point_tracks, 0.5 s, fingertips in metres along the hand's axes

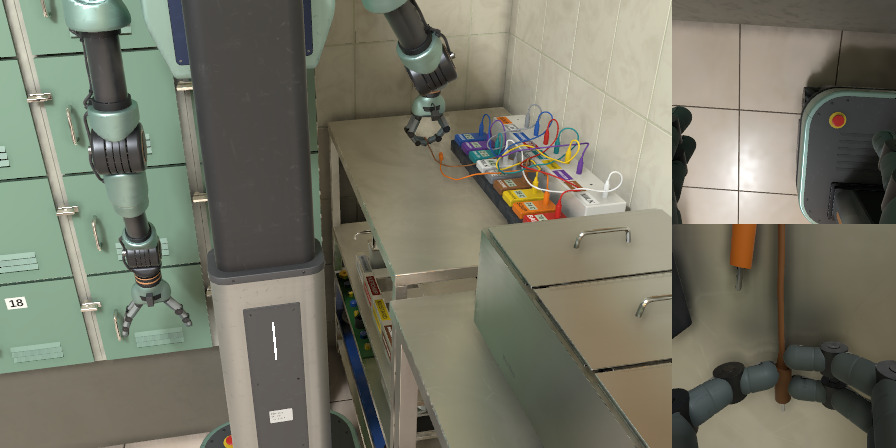R 248 -221 1909, 1 84 55, -98 11 -15, 4, tips 0 -12 129, 12 8 130, -12 10 131. L -438 247 1696, -3 79 61, 98 -8 16, 126, tips 0 75 145, 12 -74 147, -12 -74 147. Base. Camera 1641, -3 -87 -49
0: (427.7, 102.3, 1.843)
1: (429.3, 142.4, 1.911)
2: (420.9, 143.3, 1.907)
3 thumb: (0.000, -0.012, 0.129)
4 index: (0.012, 0.008, 0.130)
5 middle: (-0.012, 0.010, 0.131)
10: (149.5, 287.7, 1.623)
11: (186.2, 320.8, 1.708)
12: (125.0, 326.9, 1.685)
13 thumb: (0.000, 0.075, 0.145)
14 index: (0.012, -0.074, 0.147)
15 middle: (-0.012, -0.074, 0.147)
base: (0.000, 0.000, 0.000)

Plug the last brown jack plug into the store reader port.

0: (430.6, 66.9, 1.779)
1: (434.6, 109.0, 1.848)
2: (428.6, 111.1, 1.840)
3 thumb: (0.000, -0.004, 0.125)
4 index: (0.012, 0.001, 0.126)
5 middle: (-0.012, 0.002, 0.127)
10: (149.4, 287.8, 1.623)
11: (186.2, 320.8, 1.707)
12: (125.0, 327.0, 1.684)
